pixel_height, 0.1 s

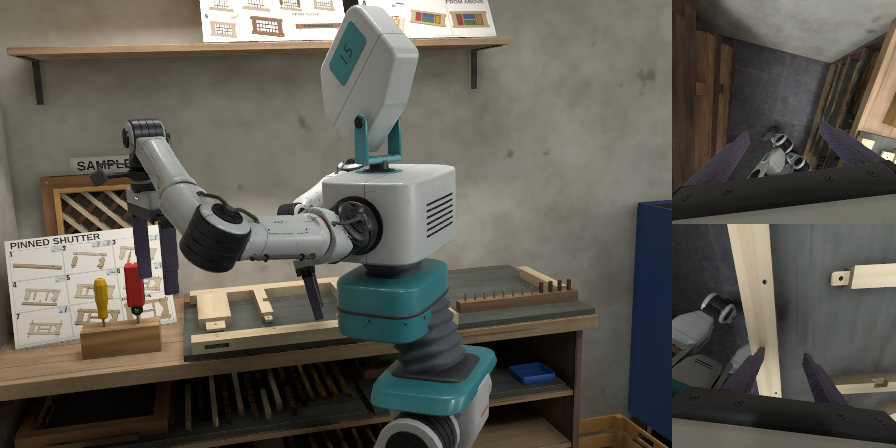R -65 539 1659, 21 97 6, -3 -6 100, 70. L -337 314 1172, 0 100 0, -57 0 82, 128. Base. Camera 620, -1 19 98, 100 4 0

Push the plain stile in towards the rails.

R324312077497485495500 L157278306 B500500500
